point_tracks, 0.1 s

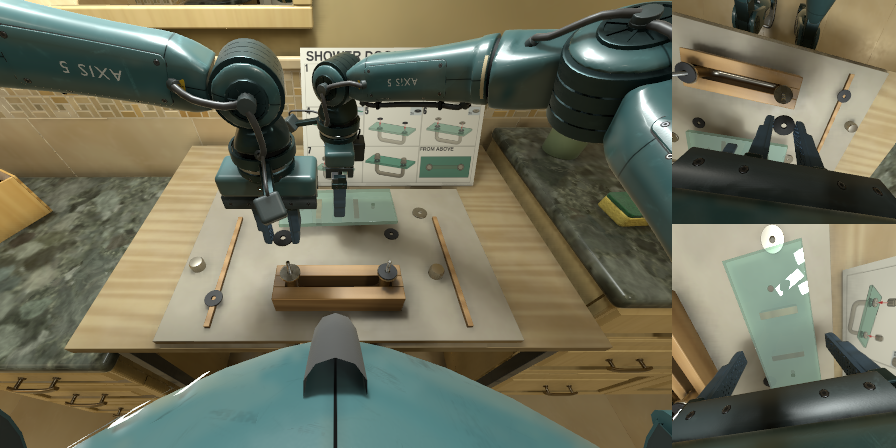R 4 -68 554, 0 68 74, -3 -74 68, 110. L -79 14 403, 0 67 74, -100 0 -1, 28. Base. Head 0 48. Camera 451, 0 -67 -74
0: (337.4, 134.7, 0.466)
1: (338.6, 211.8, 0.510)
2: (336.0, 169.6, 0.598)
10: (266.3, 165.3, 0.314)
11: (264.5, 232.8, 0.403)
12: (297.6, 232.8, 0.403)
base: (0.000, 0.000, 0.000)
head: (-0.002, 0.836)

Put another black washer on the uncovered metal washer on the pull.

0: (337.3, 134.9, 0.466)
1: (338.5, 212.0, 0.510)
2: (335.9, 169.7, 0.598)
10: (269.5, 168.9, 0.307)
11: (268.7, 237.2, 0.395)
12: (299.3, 237.2, 0.396)
